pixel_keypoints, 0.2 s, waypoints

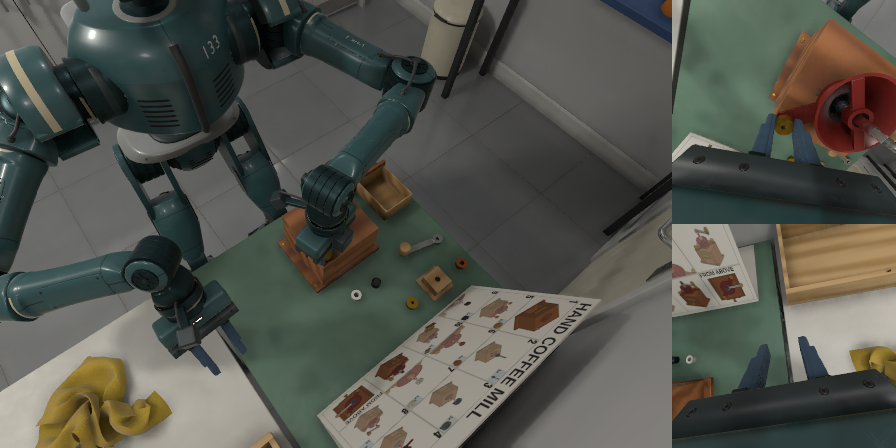R -179 215 678, 33 77 54, -75 57 -35, 40. L -20 53 783, -4 48 87, 59 -69 41, 24. Base. Camera 849, 4 -48 -87

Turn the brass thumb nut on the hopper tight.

R352622500 L490494500497525503479556497 B500500500
